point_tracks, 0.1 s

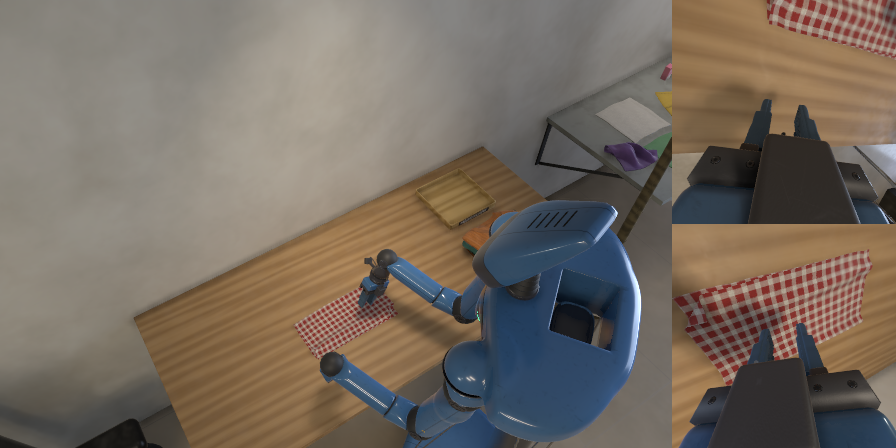R 112 294 2153, -31 75 58, -79 13 -60, 33. L 8 510 1974, 9 34 94, 84 -54 11, 33. Base. Camera 2741, -3 -64 -77
0: (375.9, 278.6, 2.083)
1: (370.0, 299.2, 2.169)
2: (359.4, 302.2, 2.137)
10: (334.0, 366.7, 1.861)
11: (343.7, 365.9, 1.977)
12: (330.9, 374.5, 1.971)
base: (0.000, 0.000, 0.000)

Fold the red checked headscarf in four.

0: (368.1, 277.4, 2.086)
1: (364.3, 297.1, 2.176)
2: (353.3, 300.7, 2.146)
10: (340.4, 353.3, 1.890)
11: (348.1, 355.9, 2.004)
12: (334.6, 362.6, 1.997)
base: (0.000, 0.000, 0.001)
